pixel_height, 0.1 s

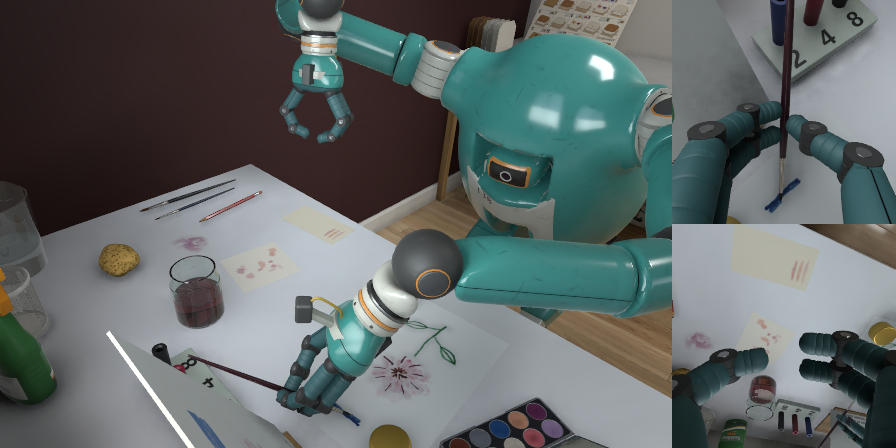R -35 326 784, -6 99 -12, 92 0 -39, 22, tips 0 -20 130, 12 19 130, -12 19 131. L -44 477 366, -60 80 -5, -8 0 100, 1, tips 0 10 145, 12 -9 147, -12 -9 146. Base. Camera 536, 1 54 84, 100 -1 0

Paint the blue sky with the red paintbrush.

R313139211500500500501t500500500i500500500m500500500 L284381059500500500499t500486494i500512495m500512495 B500500500
